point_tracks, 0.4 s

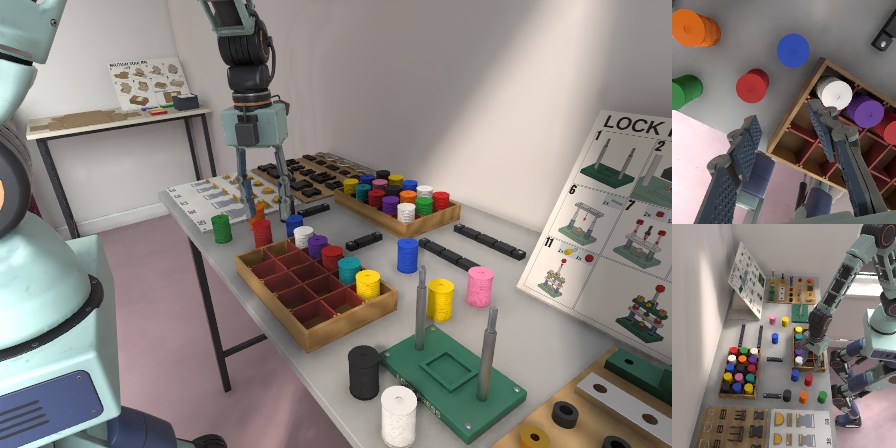R -128 -33 774, 6 90 43, 98 3 -20, 56. Base. Camera 1184, -5 -90 -43
0: (257.4, 142.2, 0.723)
1: (247.2, 205.1, 0.782)
2: (285.6, 206.1, 0.766)
base: (0.000, 0.000, 0.000)

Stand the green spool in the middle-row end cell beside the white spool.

0: (219.6, 138.4, 0.774)
1: (212.7, 197.5, 0.833)
2: (248.0, 198.5, 0.818)
